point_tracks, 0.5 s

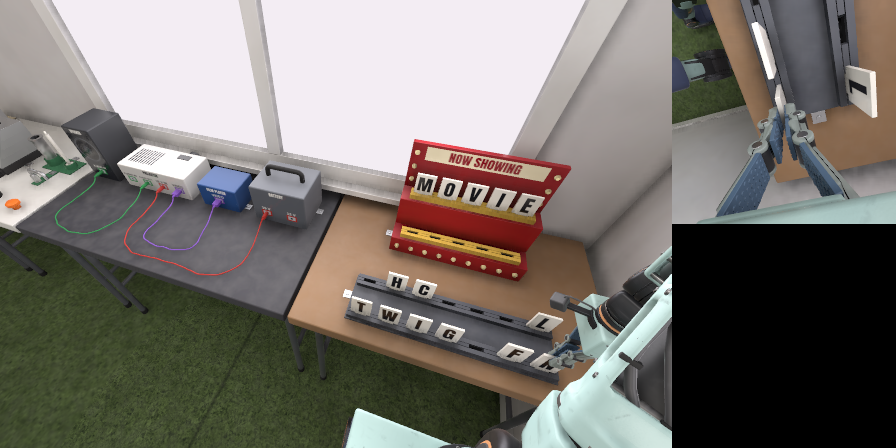R 476 286 639, 0 68 74, 32 -70 64, 5. Base. Camera 751, 0 -68 -74
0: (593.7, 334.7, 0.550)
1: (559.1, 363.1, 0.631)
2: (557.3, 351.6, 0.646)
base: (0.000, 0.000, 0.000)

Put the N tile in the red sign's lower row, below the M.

0: (604.7, 326.0, 0.527)
1: (567.1, 355.3, 0.609)
2: (565.4, 345.9, 0.622)
